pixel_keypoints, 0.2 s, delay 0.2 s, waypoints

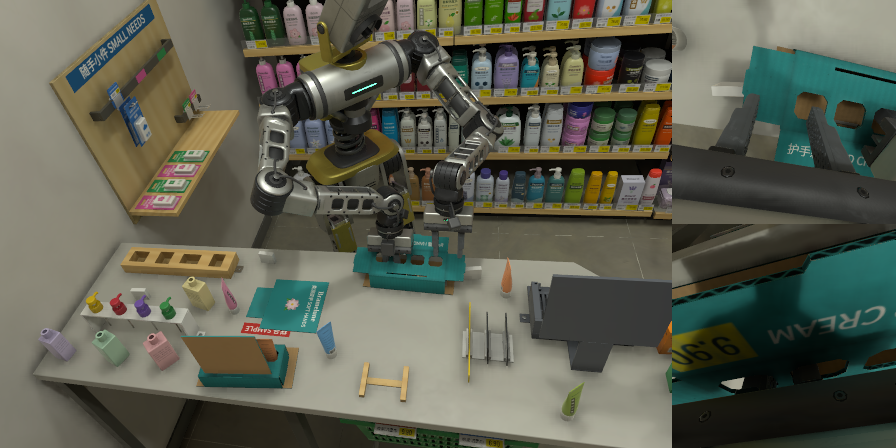R 148 126 1314, 10 88 47, 96 5 -29, 13. L 276 68 1232, 10 84 52, -96 -6 29, 46. Base. Camera 1027, -15 -71 -68

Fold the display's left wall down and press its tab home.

R549517518546575513555577515 L608478502594539501621542501 B500500501
